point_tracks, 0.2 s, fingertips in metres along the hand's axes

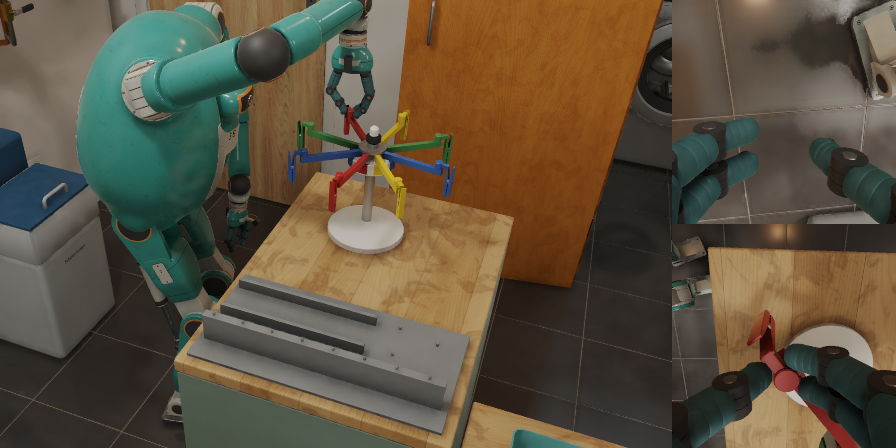R 33 -256 1562, -1 84 54, 96 15 -21, 11, tips 0 -16 145, 12 8 145, -12 16 147. L -340 69 2384, -12 84 53, -43 44 -79, 30, tips 0 24 146, 12 -23 147, -12 -23 147. Base. Camera 1829, 5 -81 -58
0: (351.4, 55.3, 1.497)
1: (343.4, 106.8, 1.565)
2: (356.8, 108.5, 1.559)
3 thumb: (0.000, -0.016, 0.145)
4 index: (0.012, 0.008, 0.145)
5 middle: (-0.012, 0.016, 0.147)
10: (236.6, 213.5, 2.321)
11: (230.8, 246.9, 2.365)
12: (238.7, 240.1, 2.404)
13 thumb: (0.000, 0.024, 0.146)
14 index: (0.012, -0.023, 0.147)
15 middle: (-0.012, -0.023, 0.147)
base: (0.000, 0.000, 0.000)

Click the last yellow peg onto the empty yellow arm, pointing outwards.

0: (351.3, 55.2, 1.497)
1: (340.3, 106.4, 1.567)
2: (359.9, 108.8, 1.557)
3 thumb: (0.000, -0.022, 0.145)
4 index: (0.012, 0.021, 0.146)
5 middle: (-0.012, 0.019, 0.146)
10: (236.6, 213.5, 2.321)
11: (230.8, 246.9, 2.364)
12: (238.8, 240.1, 2.404)
